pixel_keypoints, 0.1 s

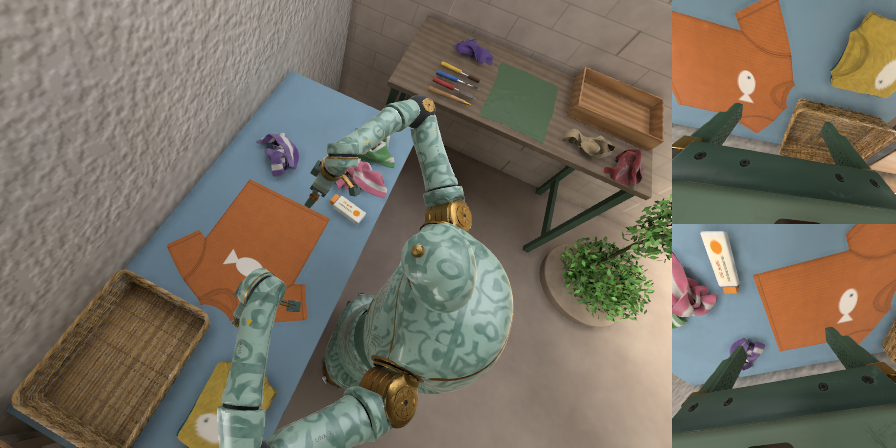R -55 -106 989, -34 31 89, -42 79 -44, 110. L -215 195 820, -35 30 89, -42 80 -43, 110. Base. Camera 1148, 12 -42 -90

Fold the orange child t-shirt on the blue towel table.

R494420500 L420606500 B521490499
